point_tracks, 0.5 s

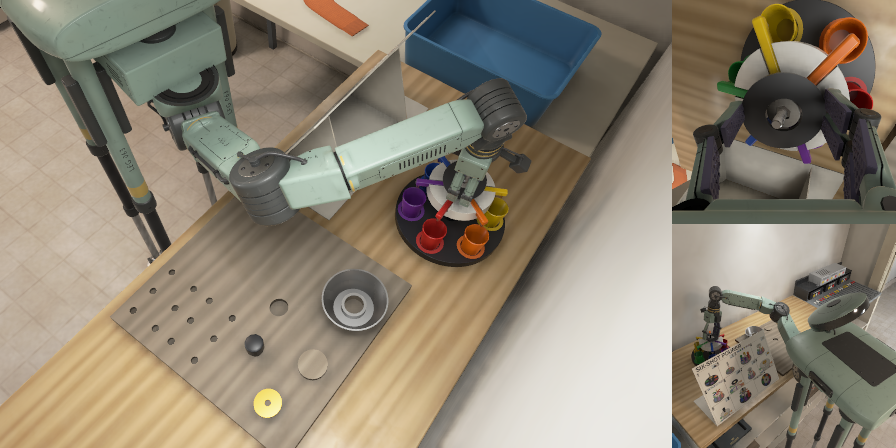R 254 -87 993, 7 33 94, -44 86 -27, 77. Base. Camera 1826, 4 -53 -85
0: (478.6, 148.7, 0.880)
1: (476.0, 157.0, 1.006)
2: (457.0, 198.9, 0.980)
base: (0.000, 0.000, 0.000)

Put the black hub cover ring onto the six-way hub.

0: (481.2, 143.1, 0.888)
1: (474.9, 159.4, 1.013)
2: (458.7, 194.9, 0.983)
